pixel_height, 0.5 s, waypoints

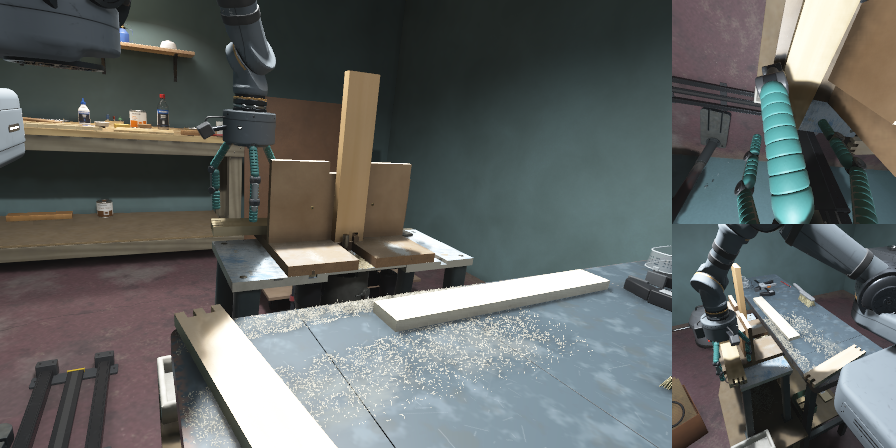R -166 207 791, 0 100 0, 99 0 -15, 118. Camera 265, 2 27 96, 100 -8 0

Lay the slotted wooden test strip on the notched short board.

R245222033500500500464
